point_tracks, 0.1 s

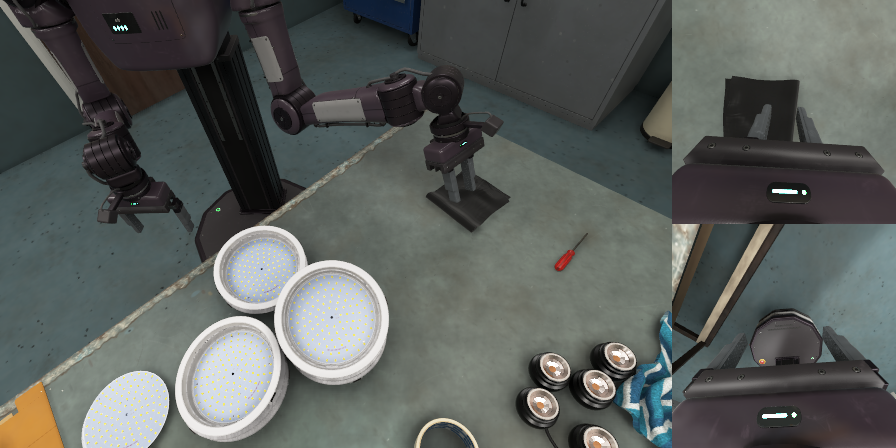R -387 5 835, 9 60 79, -99 2 10, 110. L 255 -68 753, 33 80 51, -78 53 -32, 36. Camera 1402, -9 -60 -79
0: (134.7, 189.0, 0.740)
1: (190.1, 224.5, 0.828)
2: (135.2, 225.6, 0.841)
10: (450.7, 134.9, 0.692)
11: (451.7, 196.2, 0.744)
12: (470.3, 182.3, 0.762)

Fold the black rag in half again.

0: (134.7, 188.9, 0.740)
1: (190.1, 224.5, 0.828)
2: (135.2, 225.6, 0.841)
10: (448.2, 138.5, 0.696)
11: (449.9, 199.2, 0.748)
12: (468.6, 184.9, 0.766)
